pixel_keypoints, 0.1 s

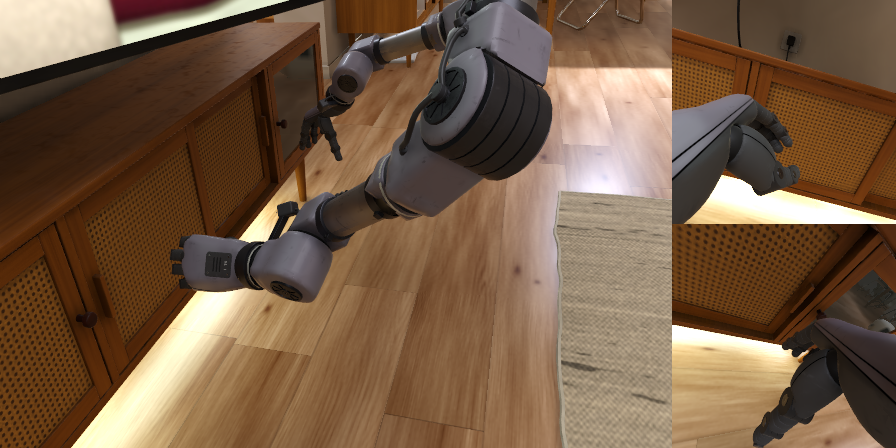R -35 -177 1389, 7 86 50, -69 -33 65, 96, tips 15 -12 123, 26 105 124, 5 106 125, -16 106 122, -40 102 103. L -199 43 903, -26 6 96, 96 11 25, 25, tips 15 -27 124, 22 -67 125, 5 -68 125, -13 -69 122, -33 -70 109. Base. Camera 895, -7 -86 -50

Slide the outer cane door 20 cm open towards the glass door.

R480316500 L377556504377548501344549490t500502500i500498500m500500500r500500500l500500500 B500500500
